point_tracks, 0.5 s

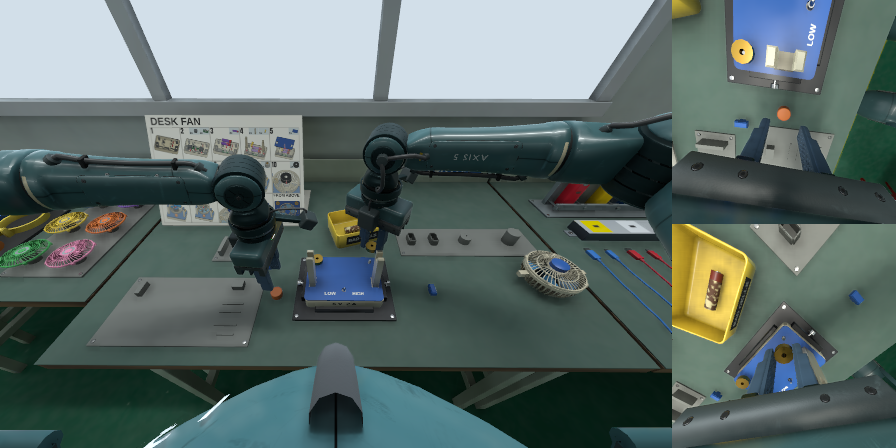R 76 43 474, 0 75 66, 82 38 -44, 24. L -129 99 444, 0 74 67, -9 67 -74, 39. Base. Head 0 42. Camera 448, 0 -74 -67
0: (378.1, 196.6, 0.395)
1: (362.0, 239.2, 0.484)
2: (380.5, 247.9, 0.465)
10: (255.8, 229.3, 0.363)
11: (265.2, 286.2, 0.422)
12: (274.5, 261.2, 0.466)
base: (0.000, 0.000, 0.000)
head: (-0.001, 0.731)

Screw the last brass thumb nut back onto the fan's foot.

0: (378.2, 196.5, 0.395)
1: (364.4, 240.2, 0.481)
2: (378.2, 246.7, 0.467)
10: (259.1, 239.1, 0.379)
11: (269.0, 292.8, 0.437)
12: (275.3, 267.9, 0.481)
head: (-0.001, 0.730)
